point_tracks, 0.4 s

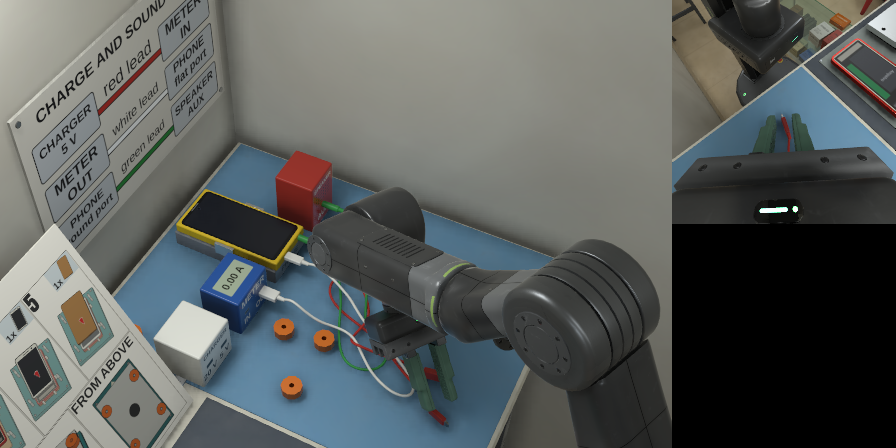R 124 210 1210, 30 94 18, -89 34 -31, 21. Camera 1089, 0 -66 -75
0: (408.9, 303.6, 1.189)
1: (450.8, 387.5, 1.217)
2: (422.0, 400.7, 1.204)

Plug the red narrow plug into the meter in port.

0: (406.2, 315.9, 1.204)
1: (447.9, 398.4, 1.231)
2: (419.3, 411.5, 1.219)
